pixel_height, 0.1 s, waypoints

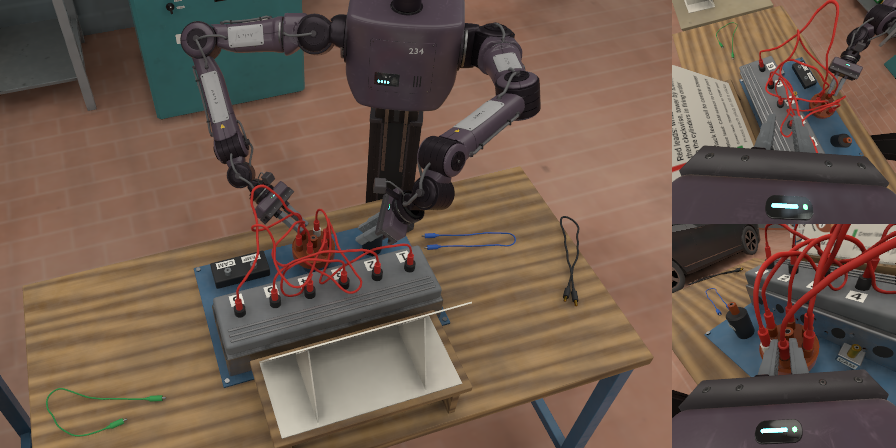R -81 1467 1257, 76 45 -47, -52 1 -85, 14. L 71 1214 1019, -63 76 13, 20 0 98, 23. Base. Camera 1590, 1 76 65, 100 -1 0

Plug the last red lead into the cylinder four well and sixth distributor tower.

R300225123499500499509 L363233375500501500500 B500500500
